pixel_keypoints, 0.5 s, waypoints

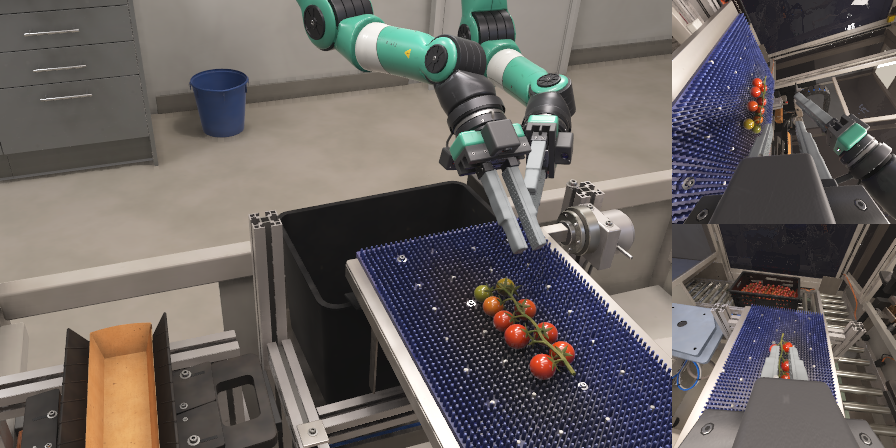R 214 18 769, 28 90 -34, -94 18 -28, 13. L 250 -32 882, -33 65 -68, -18 -75 -63, 33. Base. Camera 566, 1 -83 -55

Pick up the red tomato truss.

R647448536695579538669587539 L697426527685485530686529529 B500500500
